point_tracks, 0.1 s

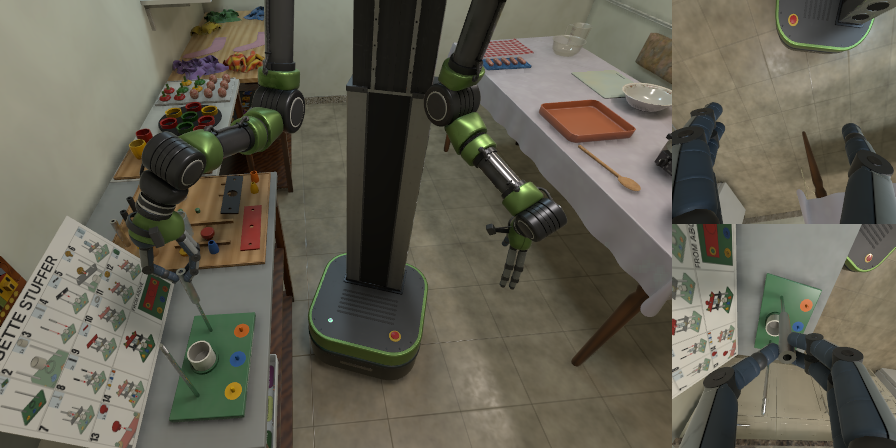R -305 98 719, 11 80 58, 91 -32 26, 7, tips 0 -13 144, 12 12 146, -12 11 146. L 465 102 1000, 2 71 70, 27 -68 68, 126, tips 0 75 145, 12 -74 147, -12 -74 147. Base. Camera 809, -2 -71 -70
0: (154.7, 223.8, 0.649)
1: (172.1, 275.5, 0.716)
2: (186.3, 270.6, 0.723)
3: (0.000, -0.013, 0.144)
4: (0.012, 0.012, 0.146)
5: (-0.012, 0.011, 0.146)
10: (521.0, 229.8, 0.916)
11: (504.8, 241.5, 1.050)
12: (507.4, 281.8, 0.951)
13: (0.000, 0.075, 0.145)
14: (0.012, -0.074, 0.147)
15: (-0.012, -0.074, 0.147)
base: (0.000, 0.000, 0.000)

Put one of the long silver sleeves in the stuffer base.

0: (167.5, 238.1, 0.710)
1: (183.0, 290.9, 0.757)
2: (192.9, 287.6, 0.762)
3: (0.000, -0.007, 0.143)
4: (0.012, 0.006, 0.143)
5: (-0.012, 0.007, 0.145)
10: (520.9, 230.0, 0.916)
11: (504.8, 241.6, 1.050)
12: (507.3, 281.9, 0.950)
